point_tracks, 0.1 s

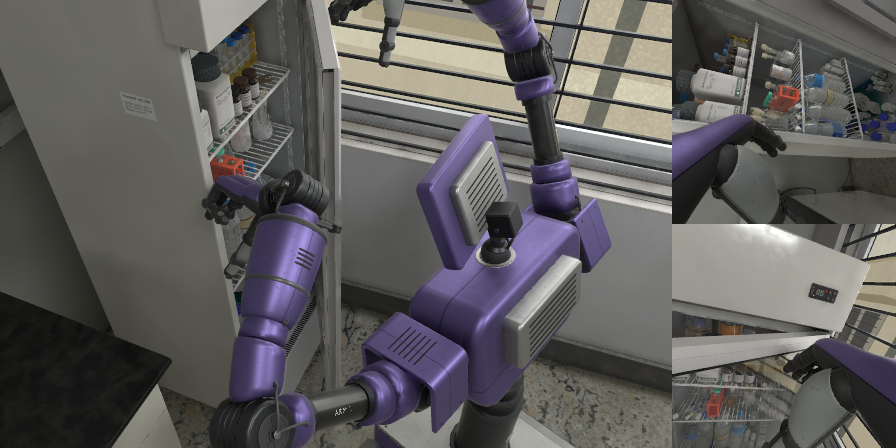R 56 -477 1578, -43 72 55, -66 -66 36, 168, tips 26 -19 216, 39 183 218, 7 183 219, -22 184 213, -49 181 180. L -272 40 1516, -59 67 45, 31 71 -64, 160, tips 26 11 218, 41 -175 220, 11 -175 219, -17 -70 115, -37 -68 104. Camera 1393, 0 -71 -70
0: (379.2, -8.9, 1.513)
1: (382.5, 55.8, 1.544)
2: (332.9, 14.8, 1.612)
3: (0.026, -0.019, 0.216)
4: (0.039, 0.183, 0.218)
5: (0.007, 0.183, 0.219)
6: (-0.022, 0.184, 0.213)
7: (-0.049, 0.181, 0.180)
10: (249.6, 205.8, 1.462)
11: (230.8, 267.1, 1.459)
12: (216.4, 213.5, 1.573)
13: (0.026, 0.011, 0.218)
14: (0.041, -0.175, 0.220)
15: (0.011, -0.175, 0.219)
16: (-0.017, -0.070, 0.115)
17: (-0.037, -0.068, 0.104)

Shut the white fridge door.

0: (372.3, -5.0, 1.513)
1: (373.2, 59.8, 1.546)
2: (325.1, 16.2, 1.610)
3: (0.026, -0.018, 0.216)
4: (0.043, 0.187, 0.216)
10: (225.7, 206.9, 1.449)
11: (214.2, 270.6, 1.441)
12: (191.8, 220.3, 1.554)
15: (0.011, -0.175, 0.220)
17: (-0.037, -0.069, 0.104)
